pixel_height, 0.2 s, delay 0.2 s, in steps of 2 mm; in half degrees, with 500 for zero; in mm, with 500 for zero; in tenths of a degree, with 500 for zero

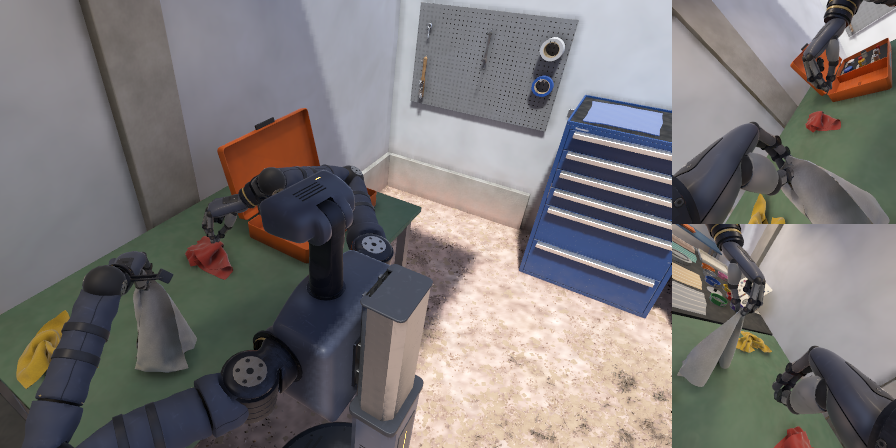R -320 726 958, -33 94 -6, -93 -34 -17, 0, tips 15 42 125, 24 51 125, 7 51 126, -10 41 62, -21 39 57. L -443 726 777, -6 94 33, 17 34 -93, 2, tips 14 -39 124, 23 -56 125, 6 -55 125, -11 -43 56, -22 -42 51. Base. Camera 1803, 0 58 82, 100 -1 0

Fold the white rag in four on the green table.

Rt500503499i500498499m500498499r500500501l501500501 L145282539500500500498t501491497i499505498m500504498r500500500l501501501 B500500500
